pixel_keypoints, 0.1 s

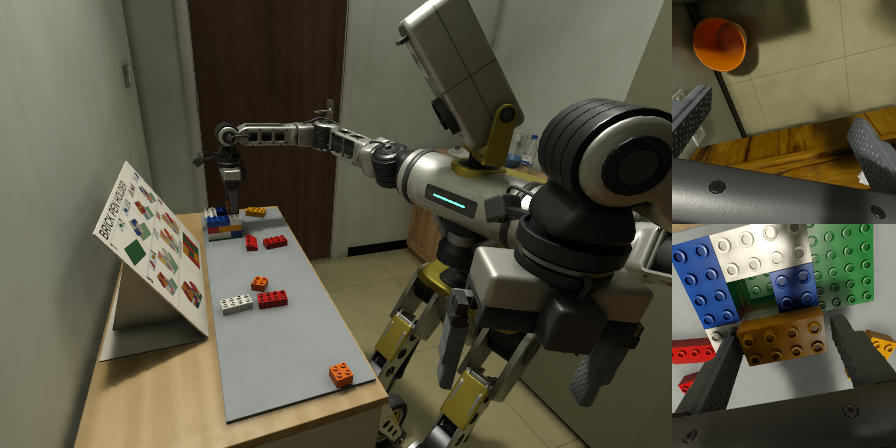R -316 -62 1086, -6 90 43, -39 -42 82, 72. L 161 140 322, -6 90 44, 99 10 -6, 110. Base. Camera 1331, 6 -90 -43

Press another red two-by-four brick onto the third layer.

R394400489399467489394451489 L720563501 B500500500
